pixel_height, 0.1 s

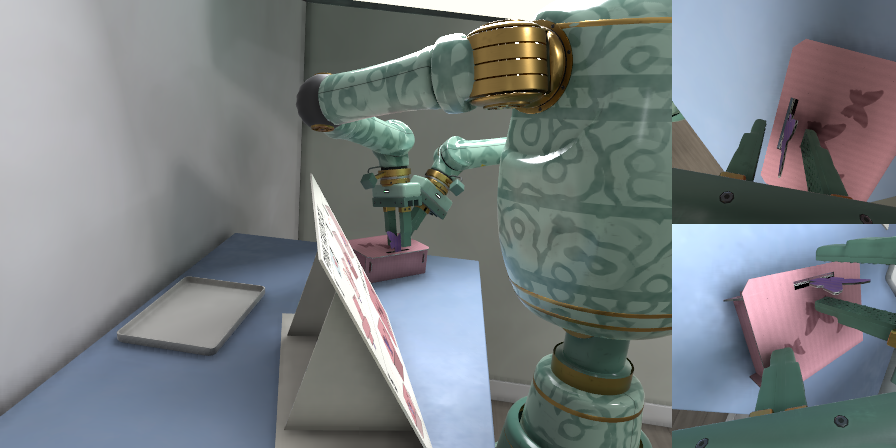R 180 390 1256, -49 81 -32, -68 -59 -43, 0. L 154 381 1172, 13 97 -20, -52 24 82, 36. Base. Camera 467, 1 29 96, 100 -5 0

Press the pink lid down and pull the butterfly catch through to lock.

R405234073500500500501 L398239086500500500500 B500500500
